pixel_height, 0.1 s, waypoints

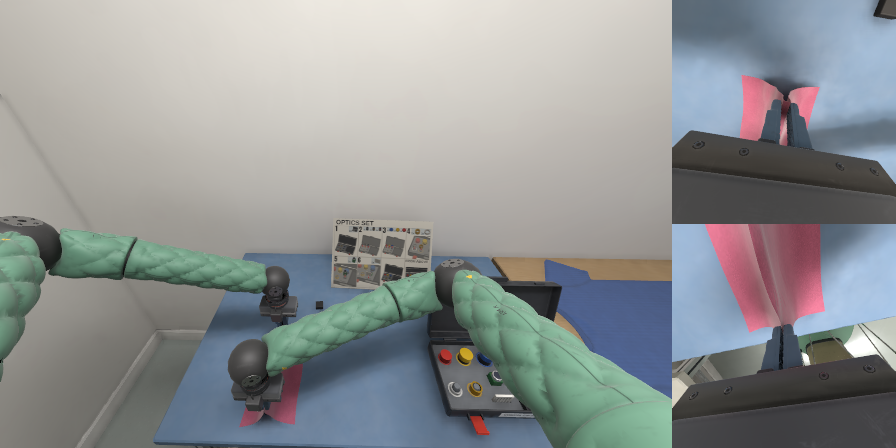R -182 750 281, 0 100 0, 100 0 -3, 2. L -177 749 511, 0 100 0, 100 0 -3, 10. Base. Camera 836, 0 55 83, 100 0 0

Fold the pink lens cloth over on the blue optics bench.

R264396121500500499498 L283317121500499500496 B500501500
